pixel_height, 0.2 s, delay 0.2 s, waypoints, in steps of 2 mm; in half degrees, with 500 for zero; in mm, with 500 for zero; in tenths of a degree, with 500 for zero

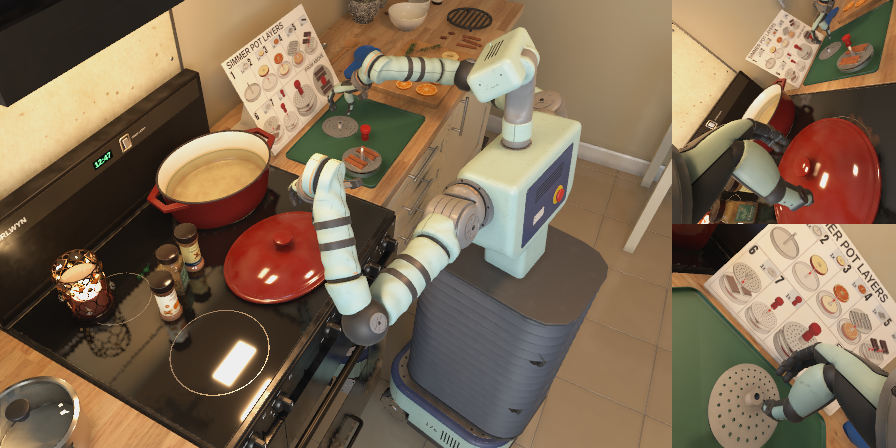R 21 1018 1487, -5 100 3, -87 -6 49, 33, tips 13 17 104, 20 62 105, 5 63 106. L -60 890 912, 0 100 0, 54 0 -84, 62, tips 13 -2 104, 20 -77 106, 5 -76 105. Base. Camera 1996, 0 71 70, 100 -1 0

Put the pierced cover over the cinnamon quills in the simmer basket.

R340109489500500500501t500500500i500500500m500500500 L305210553501500501500t501501501i500500500m500500500 B500500500
